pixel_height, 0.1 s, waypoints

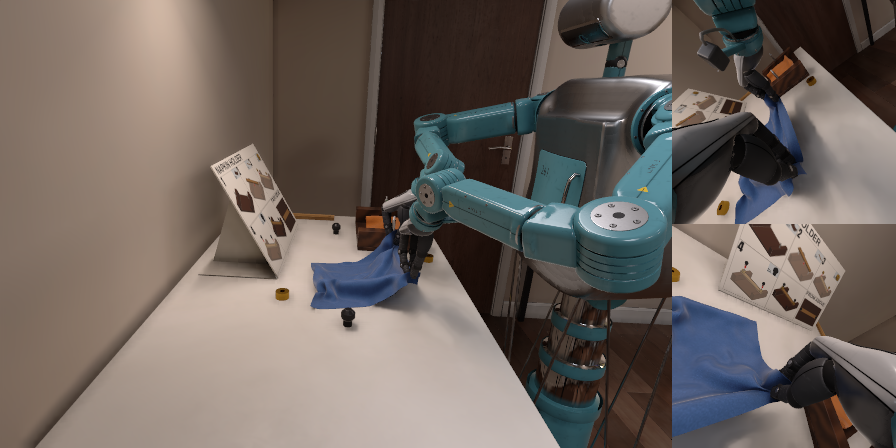R 162 351 1008, 0 100 0, -76 0 65, 0, tips 15 40 124, 23 50 126, 4 46 125. L 177 351 821, 0 100 0, 25 0 -97, 0, tips 13 -37 125, 18 -51 126, 4 -50 125. Base. Camera 436, 1 30 95, 100 -4 0

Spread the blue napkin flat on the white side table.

R404249056500500500501t501517493i498488495m501496498 L425281056500500500500t503478492i501514494m501506497 B500500500
